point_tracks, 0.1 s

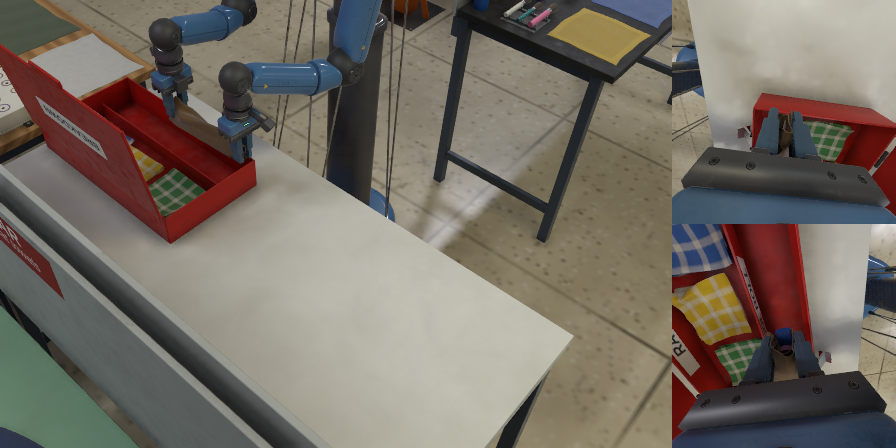R -420 -304 1874, -3 69 72, 70 -50 51, 30. L -232 -173 1755, -3 69 72, -69 51 -51, 19. Base. Camera 1305, 3 -69 -72
0: (169.8, 69.3, 1.788)
1: (168.4, 111.9, 1.861)
2: (183.8, 103.9, 1.887)
10: (237.7, 114.3, 1.668)
11: (235.3, 156.7, 1.745)
12: (247.2, 149.6, 1.764)
base: (0.000, 0.000, 0.000)

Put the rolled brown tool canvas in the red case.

0: (169.7, 68.6, 1.787)
1: (169.8, 110.5, 1.863)
2: (182.4, 104.0, 1.884)
10: (237.8, 113.7, 1.667)
11: (236.7, 155.3, 1.746)
12: (245.8, 149.8, 1.761)
base: (0.000, -0.008, 0.000)
